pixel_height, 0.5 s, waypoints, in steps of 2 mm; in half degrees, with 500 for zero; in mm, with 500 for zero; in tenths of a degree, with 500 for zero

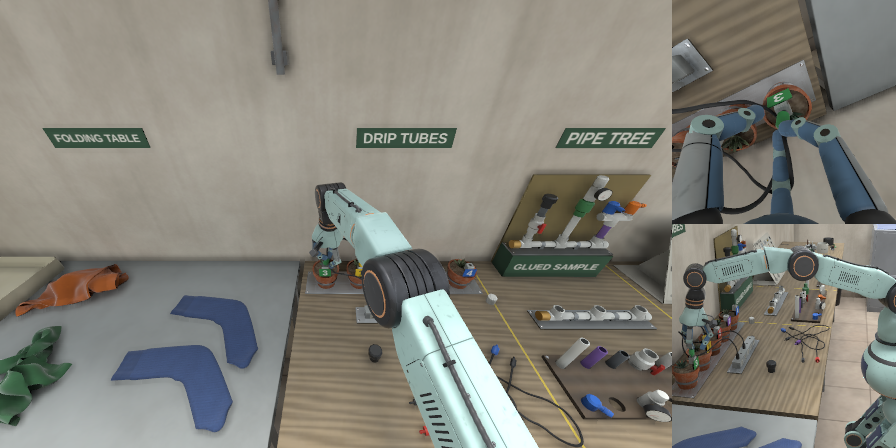R -34 567 614, -9 99 13, -58 -15 80, 19, tips 0 -34 147, 0 2 142, -16 3 147. Base. Camera 1551, 0 57 82, 100 0 0

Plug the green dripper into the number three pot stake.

R325261482498500499498t500500500i510502506m511500498 B500500500
